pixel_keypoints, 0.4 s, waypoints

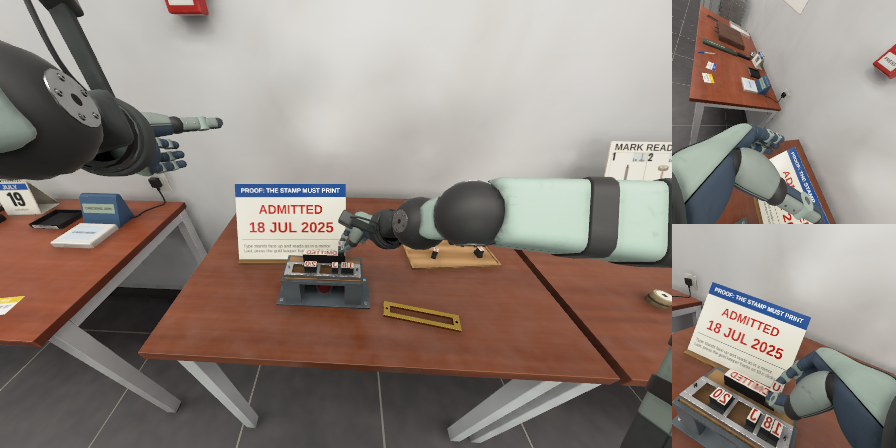R 15 43 469, -54 63 56, 8 -62 78, 4, tips 13 29 104, 13 52 105, 6 38 52, -9 35 47. L -200 -121 312, 37 -38 84, 87 -18 -46, 81, tips 13 10 103, 18 -89 104, 3 -89 105, -11 -90 102. Base. Camera 476, 0 -79 -61

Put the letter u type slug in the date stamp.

R529486489493548489493539480t501511496i502489497m500500500r500500500 L240379501 B500500500
